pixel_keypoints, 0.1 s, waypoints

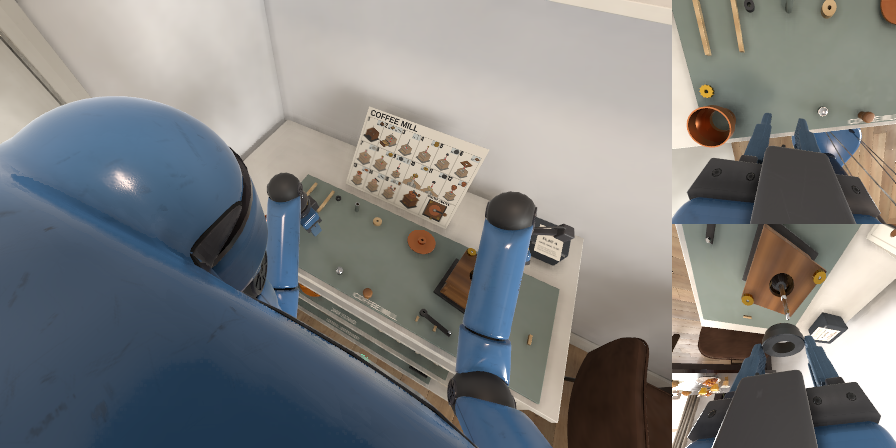R 409 82 673, 46 45 76, 1 -86 51, 57. L -72 7 840, 19 38 91, 68 61 -40, 35. Base. Camera 882, 0 -54 -84

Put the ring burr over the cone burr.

R658523571664572567656533558 L462476499481511499469493499 B500500500
